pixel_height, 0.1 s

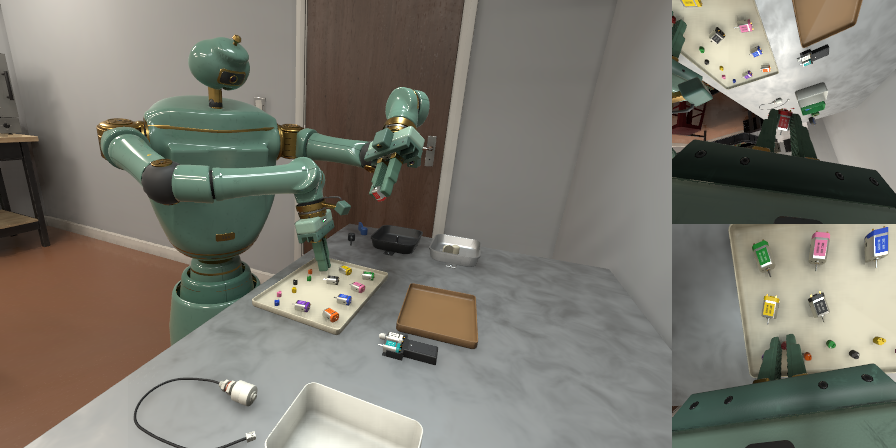R -13 338 745, 24 97 -8, -32 0 -95, 9. L 91 132 639, -28 73 -62, 62 -36 -70, 19. Camera 358, 1 30 95, 100 -4 0

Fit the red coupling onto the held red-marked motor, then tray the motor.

R324263023500500500491 L380189226500500500481
